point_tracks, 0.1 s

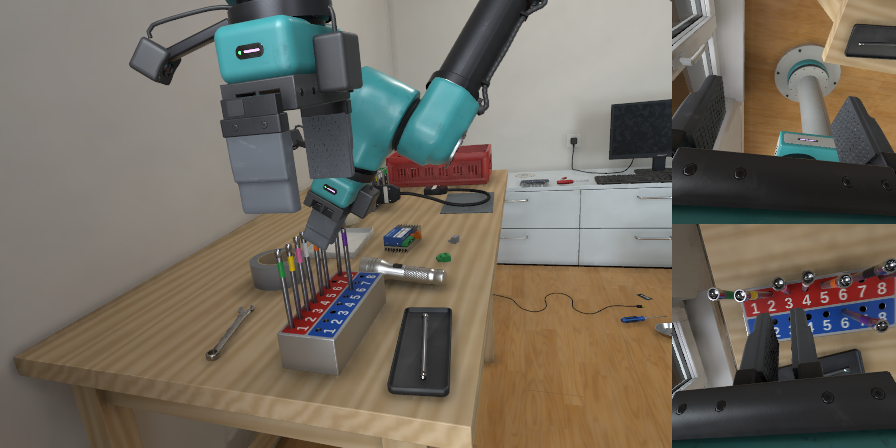R -21 13 649, -37 82 45, 38 -31 87, 14. L -23 -35 342, 12 95 28, 36 -31 88, 94. Camera 369, -12 -95 -28
0: (353.2, 157.2, 0.595)
1: (314.9, 236.7, 0.633)
2: (324.9, 228.7, 0.664)
10: (277.9, -1.4, 0.308)
11: (331.7, 161.1, 0.392)
12: (264.9, 195.2, 0.292)

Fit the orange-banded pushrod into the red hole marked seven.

0: (364.2, 135.2, 0.586)
1: (325.0, 217.3, 0.624)
2: (334.6, 210.1, 0.654)
10: (278.1, -1.5, 0.308)
11: (331.7, 161.1, 0.392)
12: (265.0, 195.0, 0.292)
